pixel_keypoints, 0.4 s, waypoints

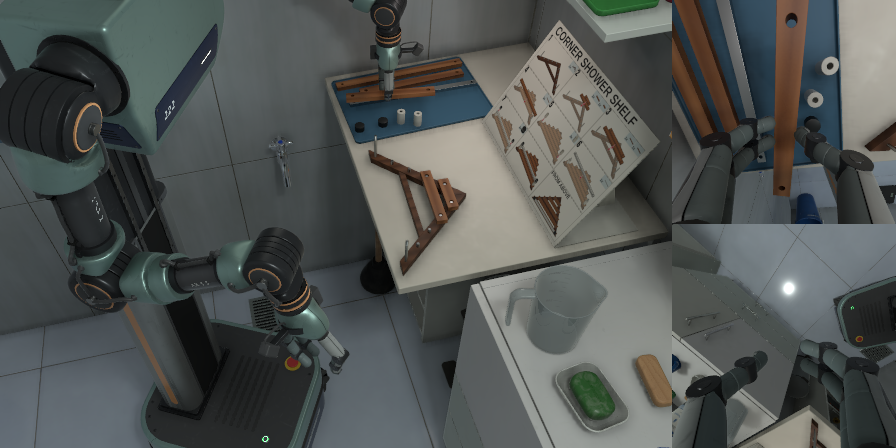R -23 218 1049, 27 71 65, -78 -23 58, 36, tips 0 -27 145, 12 26 147, -12 26 147. L 128 -333 1633, 5 62 78, 2 78 -62, 20, tips 0 20 145, 12 -17 146, -12 -17 146. Base. Camera 1098, -5 -65 -75

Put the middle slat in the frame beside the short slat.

R462631500499711499471692501t500500500i500500500m500500500 L555247463553313468555304462t500491497i500506498m500507497 B500500500
